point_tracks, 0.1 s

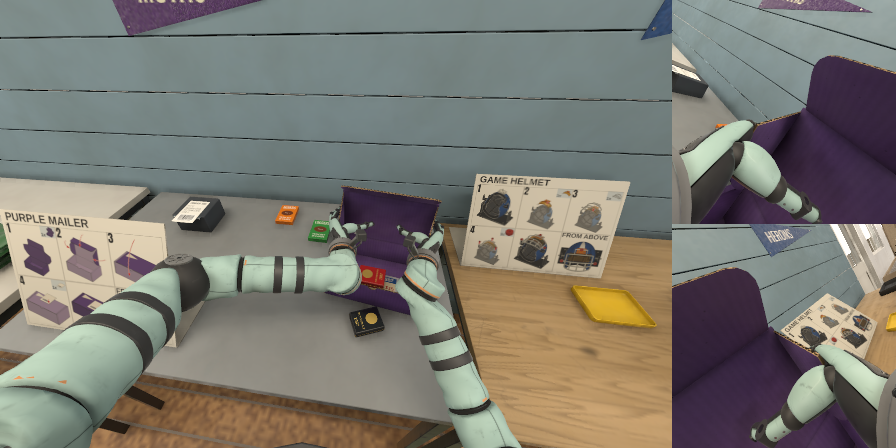R 206 0 624, -28 -53 80, 96 -22 18, 79, tips 13 -6 103, 17 82 106, 3 89 105. L 52 -22 651, 64 -42 64, 76 44 -47, 81, tips 13 11 103, 17 -85 105, 3 -89 105. Base. Head 9 35. Camera 598, -2 -74 -67
0: (444.6, 251.7, 0.528)
1: (397.4, 227.1, 0.615)
2: (431.8, 218.7, 0.634)
3: (0.013, -0.006, 0.103)
4: (0.017, 0.082, 0.106)
5: (0.003, 0.089, 0.105)
10: (324.4, 234.9, 0.574)
11: (369.8, 223.3, 0.627)
12: (339.9, 207.2, 0.675)
13: (0.013, 0.011, 0.103)
14: (0.017, -0.085, 0.105)
15: (0.003, -0.089, 0.105)
base: (0.000, 0.000, 0.000)
head: (0.158, 0.611)

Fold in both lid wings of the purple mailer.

0: (439.3, 261.1, 0.532)
1: (396.7, 230.8, 0.614)
2: (426.9, 222.4, 0.625)
3: (0.014, -0.006, 0.104)
4: (0.017, 0.074, 0.107)
10: (325.3, 244.0, 0.576)
11: (369.5, 227.7, 0.625)
12: (342.5, 211.3, 0.664)
13: (0.012, 0.011, 0.103)
14: (0.017, -0.074, 0.107)
